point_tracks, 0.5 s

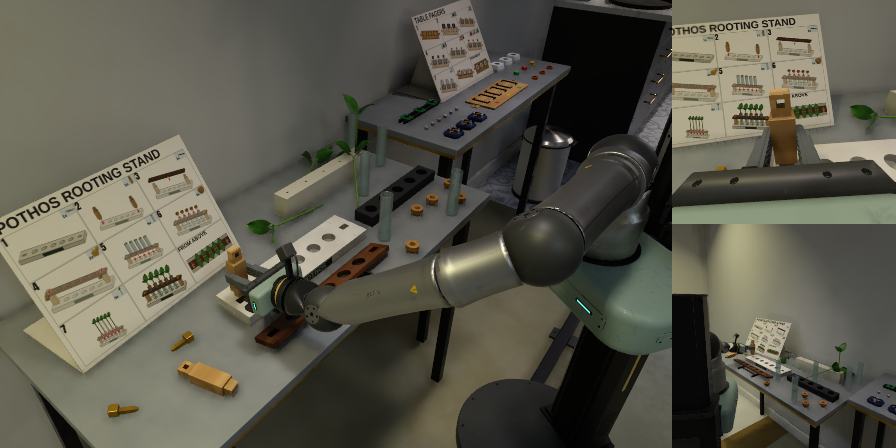R -187 96 1001, -77 -21 61, 63 -44 64, 29. Camera 1523, 0 -82 -57
0: (281.7, 290.1, 0.928)
1: (228.4, 278.9, 0.985)
2: (247.4, 266.2, 1.016)

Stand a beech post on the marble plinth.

0: (282.5, 293.2, 0.934)
1: (231.0, 278.5, 0.992)
2: (246.1, 268.4, 1.017)
